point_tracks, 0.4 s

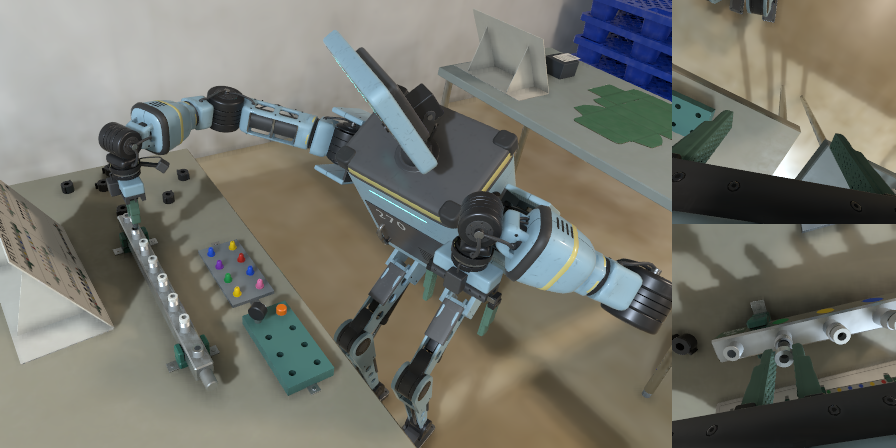R -496 -21 1400, -7 79 60, 52 54 -66, 20. L 219 158 1044, -7 80 60, 73 45 -51, 110. Base. Camera 994, 8 -79 -60
0: (125.7, 173.1, 1.328)
1: (130.9, 210.1, 1.413)
2: (135.6, 218.8, 1.387)
10: (468.1, 259.4, 0.972)
11: (484.8, 328.4, 1.011)
12: (425.4, 290.8, 1.077)
base: (0.000, 0.000, 0.000)

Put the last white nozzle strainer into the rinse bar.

0: (126.0, 175.8, 1.332)
1: (131.4, 212.9, 1.416)
2: (135.6, 220.8, 1.393)
10: (468.2, 259.5, 0.972)
11: (484.8, 328.5, 1.010)
12: (425.4, 290.9, 1.077)
